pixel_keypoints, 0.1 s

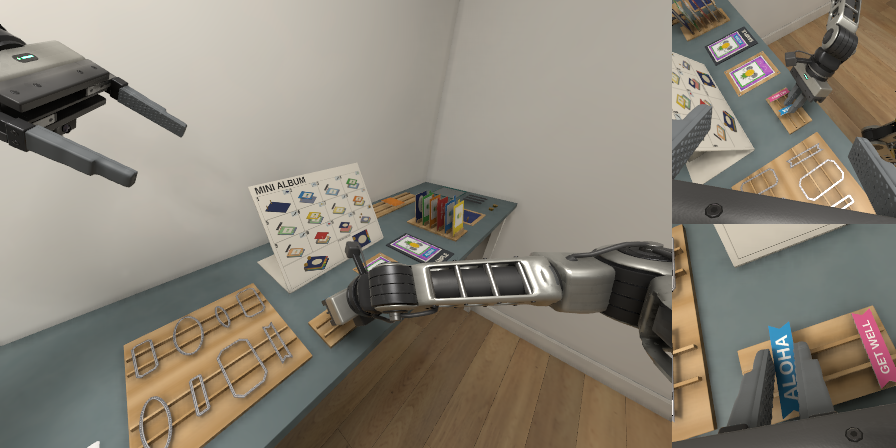R 0 177 492, -38 41 83, 82 -27 51, 17. L -223 -95 272, 76 44 48, 3 71 -70, 110. Base. Camera 1246, 0 -89 -46

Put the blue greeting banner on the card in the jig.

R531599523503612538515606523 L173270500 B500500500
